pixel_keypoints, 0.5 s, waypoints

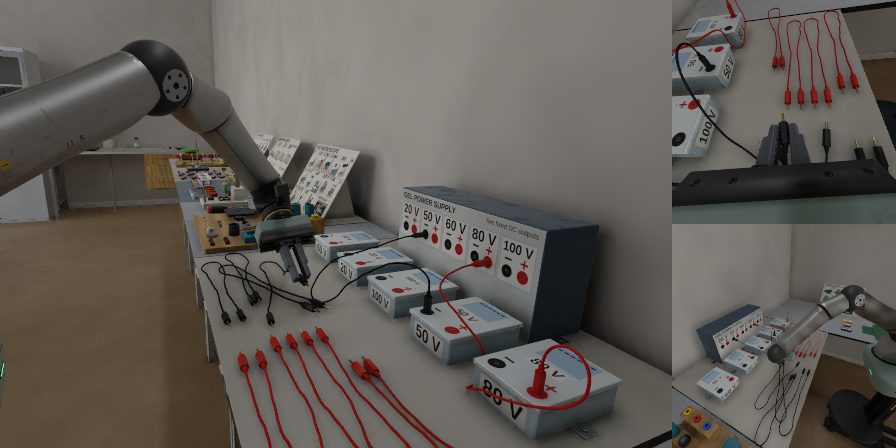R -70 97 786, 37 81 -45, -88 15 -45, 13. Base. Camera 375, 3 -97 -25

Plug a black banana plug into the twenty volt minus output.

R460421498500482564495487564 B500500500
